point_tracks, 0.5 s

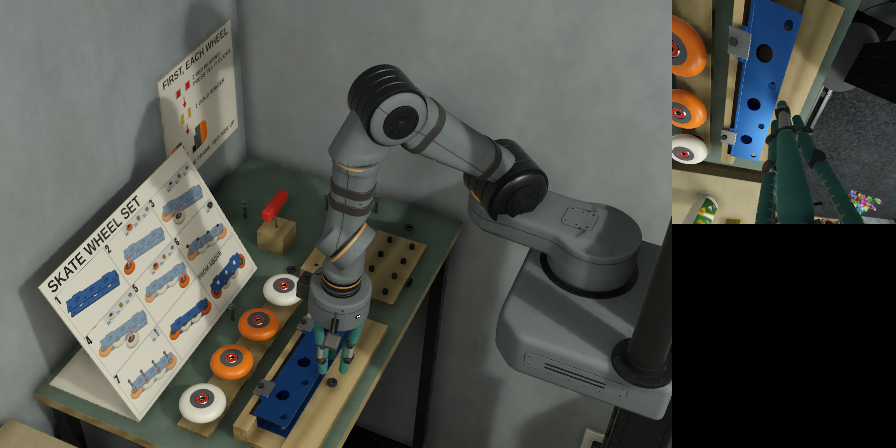R -5 239 1601, -7 73 68, 82 -35 45, 26. Base. Camera 1304, 1 -75 -66
0: (336.6, 315.0, 1.519)
1: (321.0, 366.2, 1.590)
2: (342.7, 355.1, 1.611)
base: (0.000, 0.000, 0.000)

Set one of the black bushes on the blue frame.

0: (336.3, 316.0, 1.518)
1: (321.1, 367.3, 1.589)
2: (342.8, 356.2, 1.610)
